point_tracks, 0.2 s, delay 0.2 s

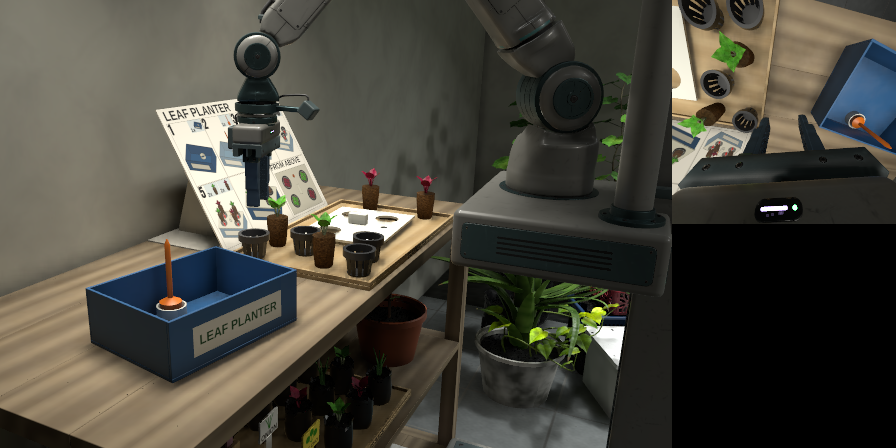R -129 -47 1063, -2 96 27, -18 27 -95, 40. Base. Camera 404, 1 -96 -28
0: (256.3, 121.6, 1.030)
1: (262.2, 190.7, 1.091)
2: (251.4, 198.9, 1.034)
base: (0.000, 0.000, 0.000)

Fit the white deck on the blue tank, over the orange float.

0: (293.5, 124.3, 1.116)
1: (298.6, 188.2, 1.178)
2: (288.1, 195.6, 1.121)
